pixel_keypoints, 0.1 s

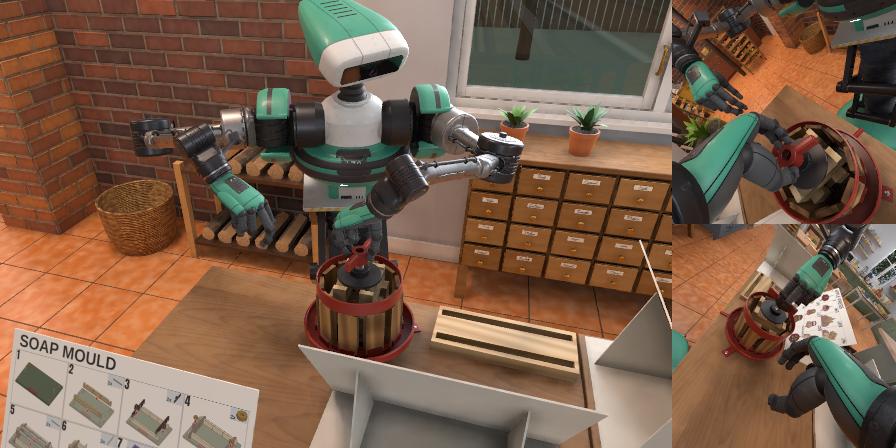R -173 22 1036, 2 86 51, 88 23 -42, 48, tips 15 15 124, 24 78 125, 6 78 126, -10 41 66, -21 39 60. L 45 56 1004, 2 86 51, 84 26 -47, 34, tips 16 -20 125, 24 -70 125, 6 -68 125, -10 -42 56, -22 -41 51. Base. Camera 1598, -2 -86 -51

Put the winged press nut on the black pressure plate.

R410437500403508501431521499t500500500i500500500r500500499l500500500 L521461500536547497508533503t499504500i500494500m500492500r500502506l500502505 B500500500
